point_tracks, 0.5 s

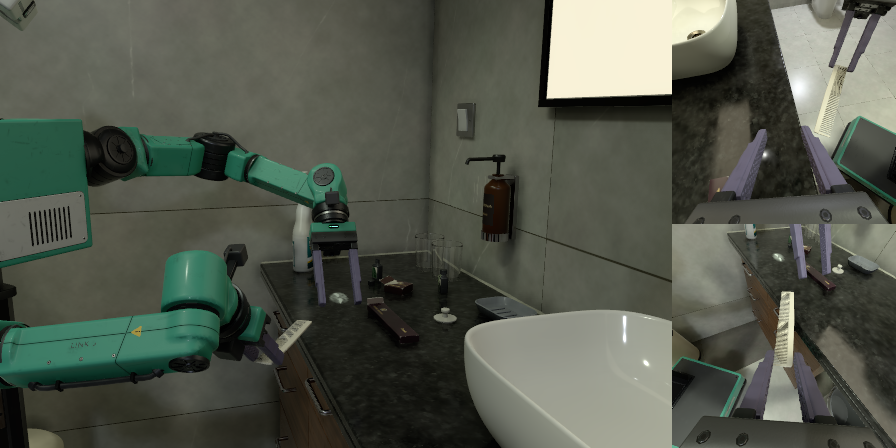R -102 187 811, 23 52 82, 95 5 -30, 28. L 7 126 972, 10 88 -47, -99 3 -16, 50. Camera 1186, 0 -98 -19
0: (231.7, 322.3, 0.712)
1: (248.4, 351.8, 0.818)
2: (279.2, 355.9, 0.804)
10: (331.8, 234.5, 1.029)
11: (318.6, 297.8, 0.967)
12: (358.8, 295.7, 0.978)

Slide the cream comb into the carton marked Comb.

0: (203.8, 344.1, 0.649)
1: (227.6, 372.5, 0.754)
2: (256.6, 377.0, 0.742)
10: (344.4, 240.9, 1.025)
11: (363.1, 304.1, 0.965)
12: (389.2, 294.7, 1.014)
